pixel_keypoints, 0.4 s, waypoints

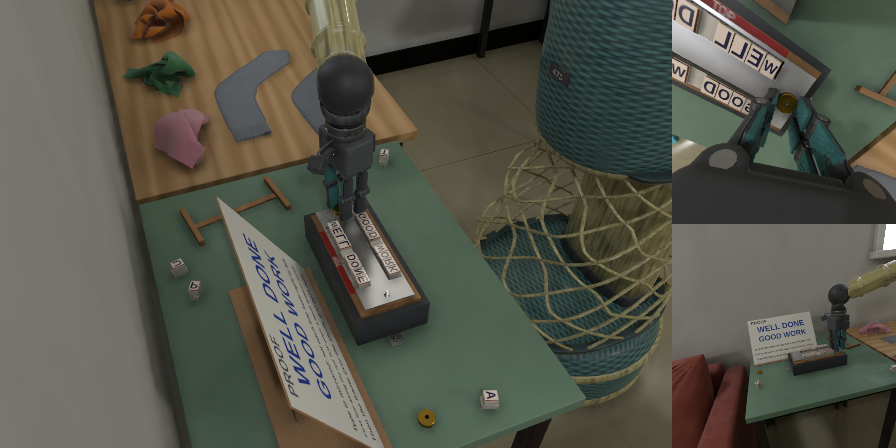R 18 -40 1089, 2 71 70, -57 -57 59, 25. Camera 822, -2 -71 -70

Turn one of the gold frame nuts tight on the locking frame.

R505378504522466509490455499
